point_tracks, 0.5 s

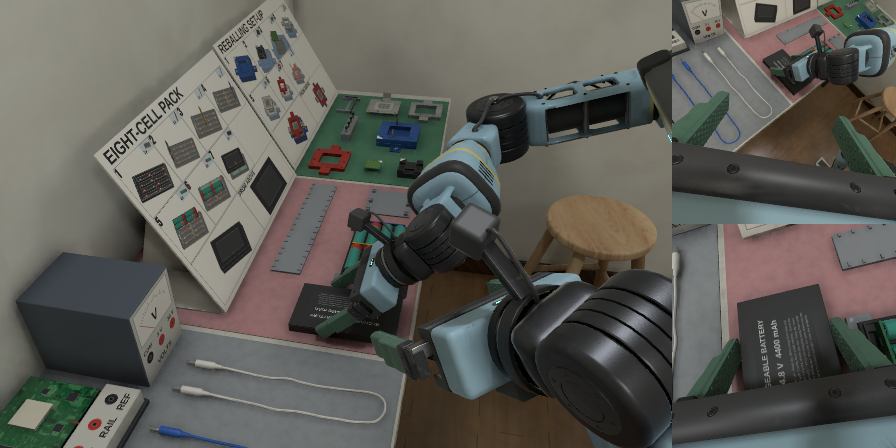R -4 123 886, -67 50 54, 22 -57 79, 93. L 94 81 507, -29 6 96, 90 -34 29, 110. Base. Camera 634, -2 -81 -58
0: (389.7, 267.9, 0.821)
1: (323.7, 330.8, 0.841)
2: (340.2, 280.1, 0.931)
10: (526.4, 334.1, 0.392)
11: (503.9, 288.9, 0.526)
12: (377.7, 346.4, 0.488)
base: (0.000, 0.000, 0.000)

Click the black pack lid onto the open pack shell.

0: (391.9, 247.0, 0.814)
1: (328.7, 313.0, 0.831)
2: (337.0, 266.9, 0.914)
